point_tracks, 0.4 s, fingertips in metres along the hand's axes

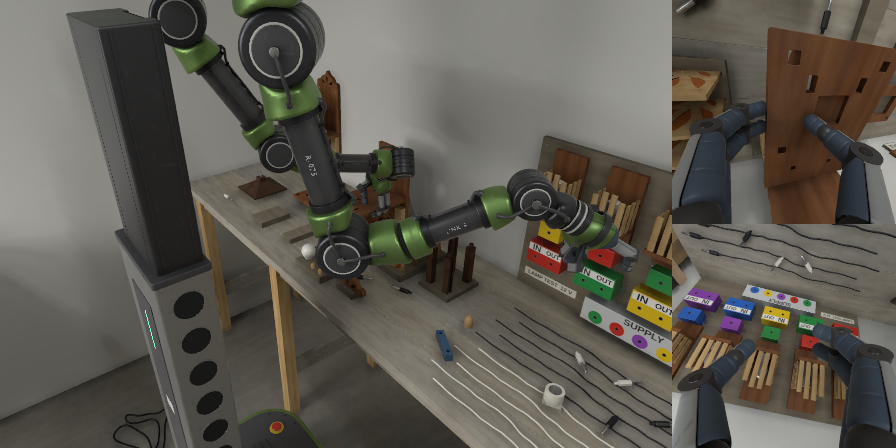R 508 74 965, 54 53 65, -73 -9 68, 63, tips 0 -41 145, 12 39 146, -12 39 146. L 113 -53 1584, -12 70 70, -58 -62 53, 40, tips 0 31 145, 12 -25 146, -12 -26 146. Base. Camera 1711, -3 -87 -50
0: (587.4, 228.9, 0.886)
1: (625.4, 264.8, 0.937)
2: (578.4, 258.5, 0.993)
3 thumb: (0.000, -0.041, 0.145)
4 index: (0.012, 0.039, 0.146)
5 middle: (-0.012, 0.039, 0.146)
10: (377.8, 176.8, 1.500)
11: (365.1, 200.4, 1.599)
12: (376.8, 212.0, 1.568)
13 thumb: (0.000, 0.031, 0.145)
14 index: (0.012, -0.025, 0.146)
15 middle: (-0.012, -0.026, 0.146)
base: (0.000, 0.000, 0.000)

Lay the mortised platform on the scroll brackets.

0: (587.4, 228.8, 0.886)
1: (625.6, 264.7, 0.936)
2: (578.2, 258.4, 0.993)
3 thumb: (0.000, -0.040, 0.146)
4 index: (0.012, 0.040, 0.147)
5 middle: (-0.012, 0.040, 0.147)
10: (380.6, 183.7, 1.509)
11: (367.8, 205.8, 1.609)
12: (376.3, 215.3, 1.588)
13 thumb: (0.000, -0.001, 0.132)
14 index: (0.012, -0.003, 0.138)
15 middle: (-0.012, -0.003, 0.138)
